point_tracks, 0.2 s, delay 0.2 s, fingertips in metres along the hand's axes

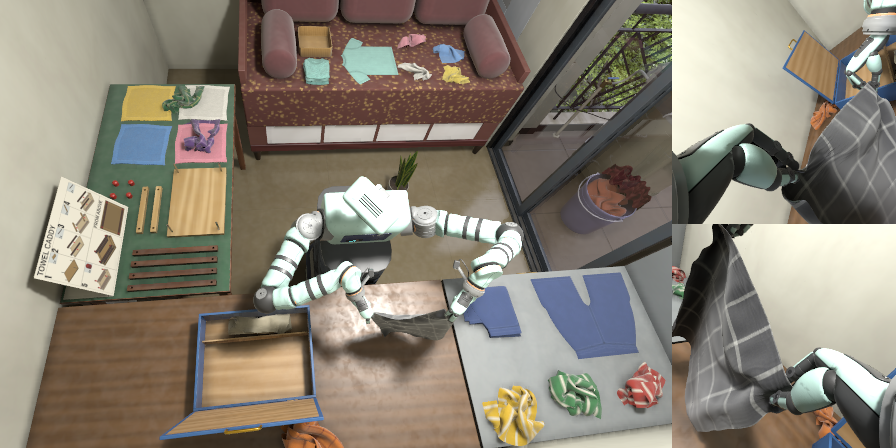R 119 326 1306, 22 51 83, 32 77 -55, 0, tips 13 34 105, 22 39 105, 2 38 106. L 365 293 1196, -12 59 80, 53 -64 56, 0, tips 12 -33 105, 20 -42 105, 4 -44 106. Base. Camera 1580, 9 -45 -89
0: (363.6, 304.6, 1.205)
1: (367.8, 313.0, 1.311)
2: (369.9, 318.2, 1.300)
3 thumb: (0.013, 0.034, 0.105)
4 index: (0.022, 0.039, 0.105)
5 middle: (0.002, 0.038, 0.106)
10: (462.8, 297.7, 1.101)
11: (449.2, 311.4, 1.202)
12: (446.9, 316.2, 1.191)
13 thumb: (0.012, -0.033, 0.105)
14 index: (0.020, -0.042, 0.105)
15 middle: (0.004, -0.044, 0.106)
base: (0.000, 0.000, 0.000)

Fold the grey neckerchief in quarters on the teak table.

0: (368.8, 302.4, 1.157)
1: (366.8, 313.5, 1.262)
2: (369.8, 318.5, 1.251)
3 thumb: (0.014, 0.051, 0.098)
4 index: (0.016, 0.030, 0.100)
5 middle: (0.004, 0.032, 0.102)
10: (464.4, 295.5, 1.153)
11: (450.0, 308.3, 1.255)
12: (449.1, 313.5, 1.243)
13 thumb: (0.015, -0.052, 0.097)
14 index: (0.017, -0.032, 0.101)
15 middle: (0.004, -0.038, 0.103)
